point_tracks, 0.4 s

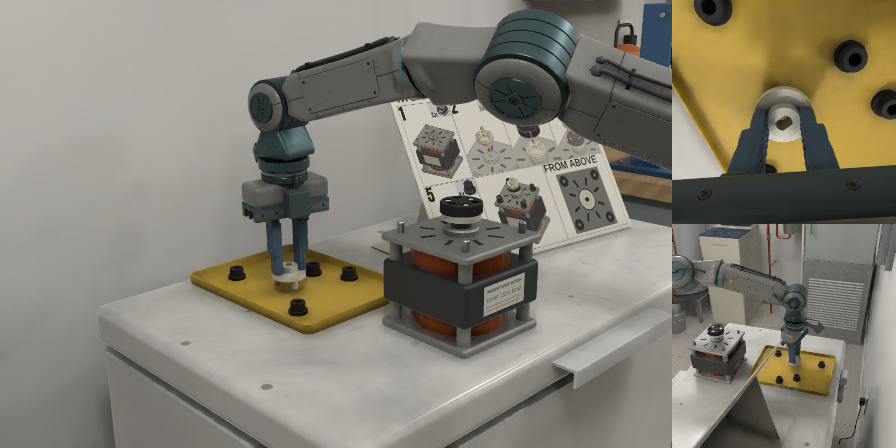R -67 54 1141, 3 95 30, 87 -17 46, 24. Camera 423, -2 -96 -29
0: (283.8, 178.8, 1.105)
1: (273.2, 264.8, 1.131)
2: (301.6, 258.8, 1.151)

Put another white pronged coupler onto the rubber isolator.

0: (298.3, 136.1, 1.075)
1: (289.5, 224.0, 1.106)
2: (314.1, 221.4, 1.114)
